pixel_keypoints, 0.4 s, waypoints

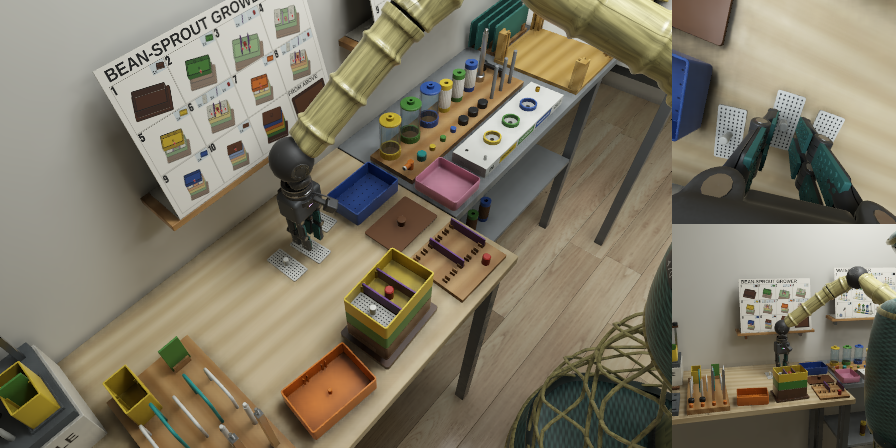R -64 24 1171, 9 63 77, -63 63 -45, 26. Base. Camera 1767, -8 -63 -77

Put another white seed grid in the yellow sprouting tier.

R464471515 B500500500
